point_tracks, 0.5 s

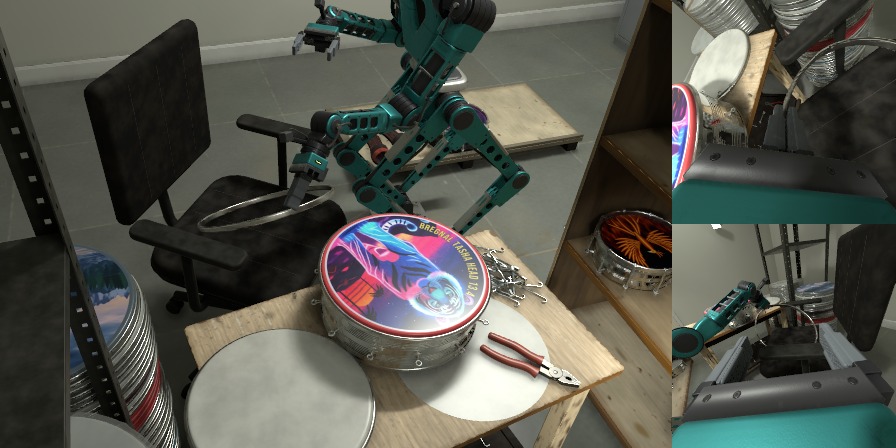R -69 -499 1855, -26 68 -68, -97 -20 16, 94. L -104 -48 1504, -39 91 -12, -44 -7 89, 7. Camera 1628, 3 -75 -66
0: (322.5, 31.2, 1.937)
1: (330.3, 54.1, 1.845)
2: (292.6, 47.8, 1.864)
10: (310.9, 156.9, 1.519)
11: (288.7, 202.6, 1.516)
12: (292.9, 203.0, 1.492)

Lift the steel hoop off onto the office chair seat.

10: (312.1, 190.3, 1.565)
11: (288.3, 232.7, 1.578)
12: (292.6, 235.5, 1.563)
